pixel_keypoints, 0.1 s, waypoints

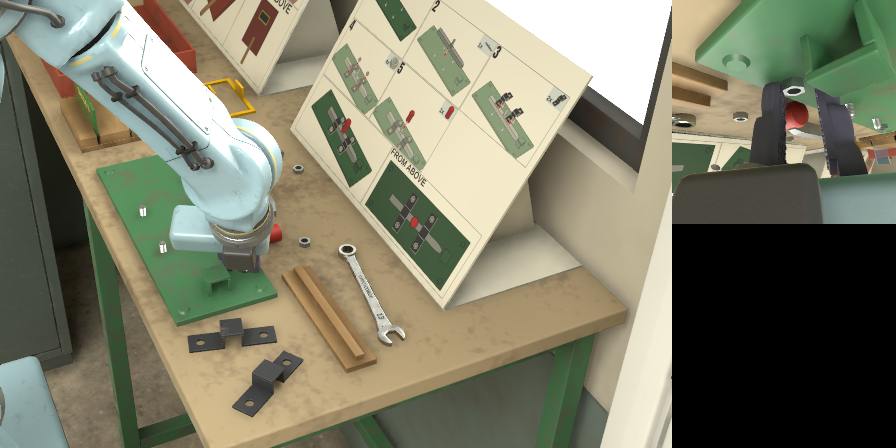R -100 43 1149, 1 50 86, -100 -6 5, 19. Camera 1667, 2 -80 -60

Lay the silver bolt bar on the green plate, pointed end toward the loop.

R404458497431541497397539497
